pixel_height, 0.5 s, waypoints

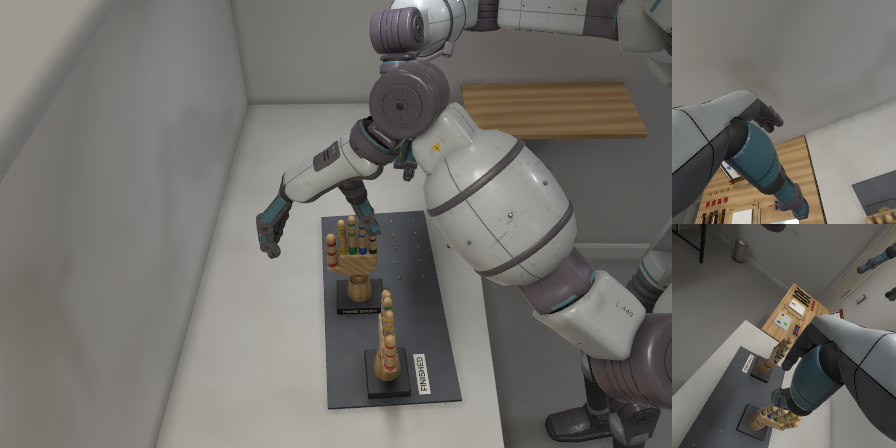R 96 803 994, -2 100 -1, -3 -1 -100, 19, tips 21 30 153, 23 85 154, 9 54 92. L -53 648 655, 0 100 0, 99 0 13, 119, tips 22 14 152, 30 -130 154, 6 -130 154. Base. Camera 1215, -4 69 72, 100 5 0

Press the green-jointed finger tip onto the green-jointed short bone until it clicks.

R412163411500500499501t500499500i500500500m500500500 L322232565500500500500
